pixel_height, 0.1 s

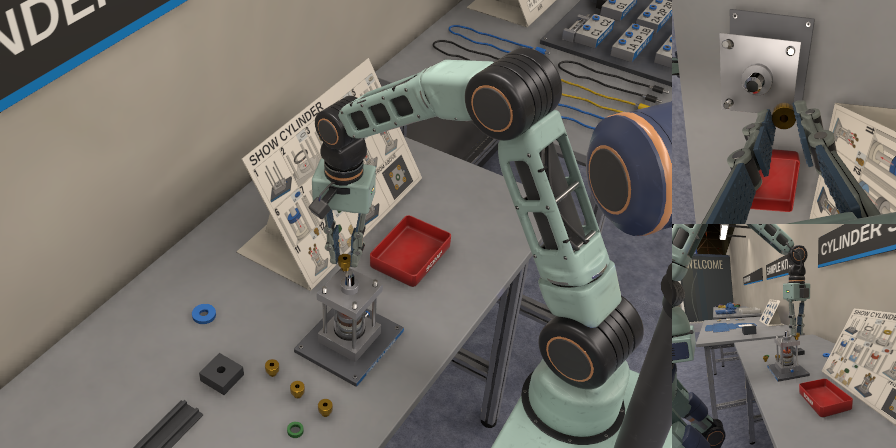R 7 1100 1129, 1 100 0, -97 1 24, 24. Camera 1289, -1 67 74, 100 1 0

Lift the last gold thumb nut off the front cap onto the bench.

R344250193499447501492
